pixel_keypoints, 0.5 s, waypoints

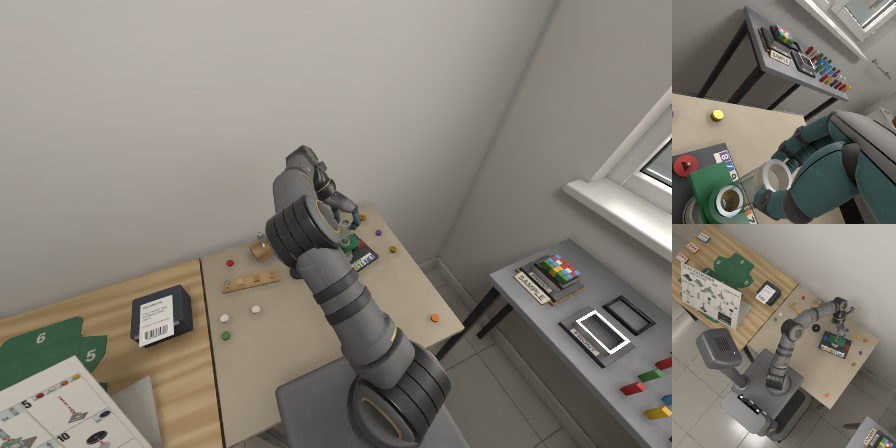R 28 -4 783, 4 66 75, 91 28 -30, 26, tips 14 19 104, 18 57 105, 3 57 105. Base. Camera 750, 0 -67 -74

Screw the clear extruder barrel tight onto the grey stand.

R508450499499496495518498505t500495500i500506500m500506500 B500500500
